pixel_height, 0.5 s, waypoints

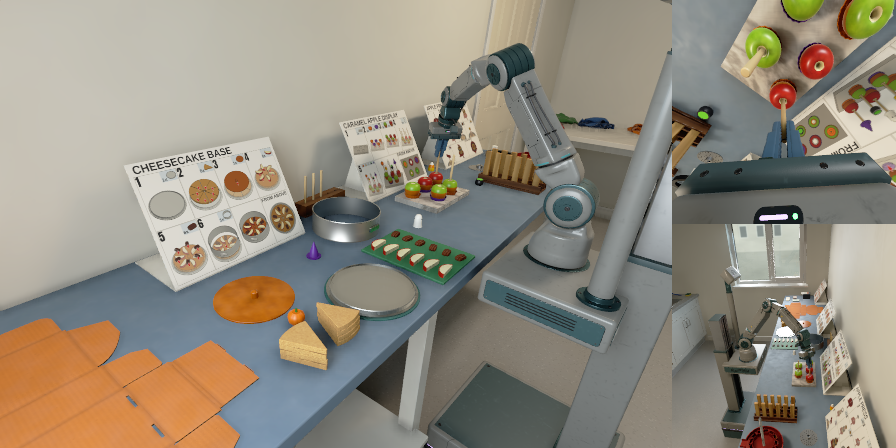R 403 398 1537, -3 96 28, -99 0 -12, 7. Base. Camera 544, 1 42 91, 100 -3 0

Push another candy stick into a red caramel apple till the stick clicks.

R438151152499500500493 B500500500
